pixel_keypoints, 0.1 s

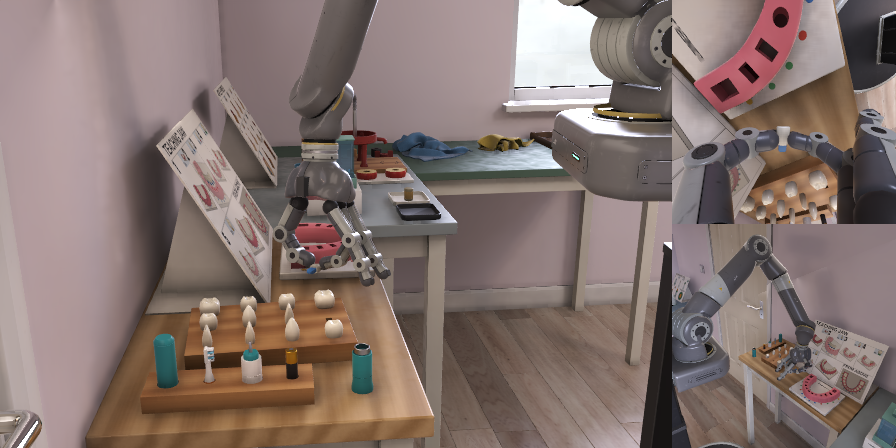R -30 69 1150, -2 99 13, 90 8 -43, 9, tips 0 -18 158, 30 105 172, 0 14 160, -30 101 173. Base. Camera 435, -2 -96 -28

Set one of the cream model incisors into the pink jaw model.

R482450500476556498487558502t500504498i500506496m500495497r500500500 B500500500
